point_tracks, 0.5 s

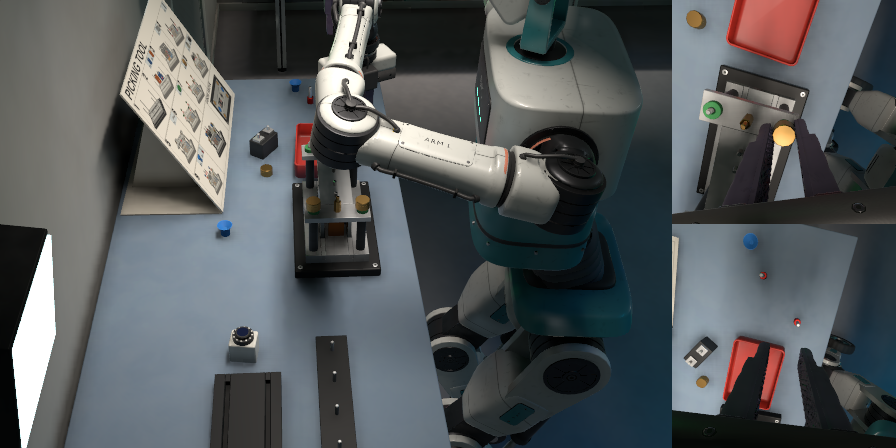R 9 -399 1613, -2 76 65, 99 -7 10, 32. L 34 -158 1460, -2 76 65, 88 -29 36, 24. Base. Camera 981, 2 -76 -65
0: (340.5, -32.4, 1.534)
1: (326.5, 25.6, 1.610)
2: (351.9, 24.6, 1.616)
10: (355.7, 78.5, 1.382)
11: (363.9, 133.1, 1.468)
12: (342.9, 139.2, 1.452)
base: (0.000, 0.000, 0.000)

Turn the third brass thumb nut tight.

0: (340.6, -32.4, 1.534)
1: (326.6, 25.6, 1.610)
2: (352.0, 24.5, 1.616)
10: (355.8, 78.5, 1.381)
11: (367.7, 134.5, 1.465)
12: (339.1, 137.7, 1.455)
